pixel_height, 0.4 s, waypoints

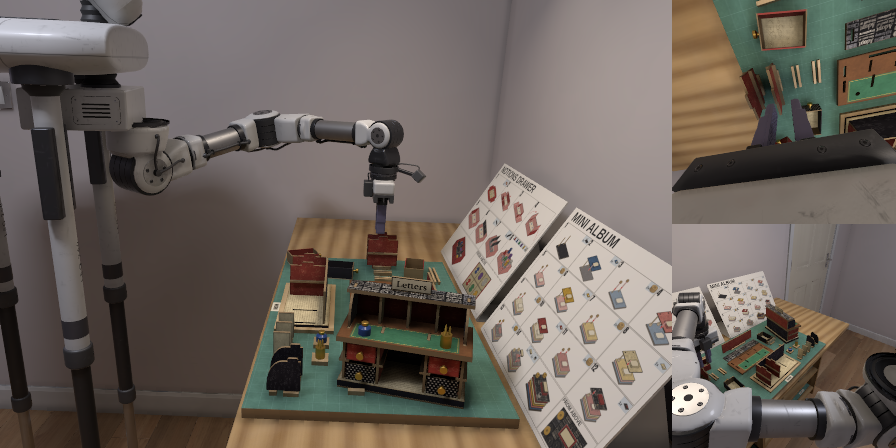R 120 374 1219, 0 100 0, -2 0 -100, 21. Base. Camera 506, 1 29 96, 100 -3 0

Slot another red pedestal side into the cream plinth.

R383229121500500500500 B500500500
